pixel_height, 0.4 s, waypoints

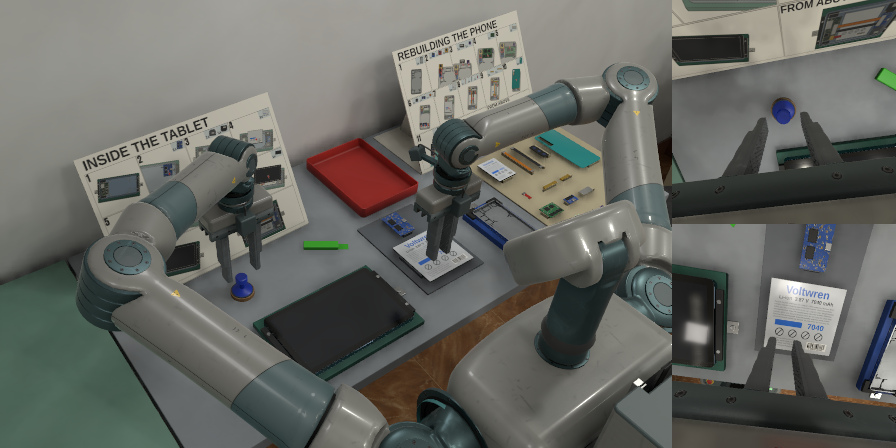R 236 952 1001, 0 100 0, 80 0 60, 24. L -154 950 934, 0 100 0, 81 0 59, 50. Camera 1022, 2 66 75, 100 -3 0

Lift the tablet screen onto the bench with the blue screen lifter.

R437249070 L241278039
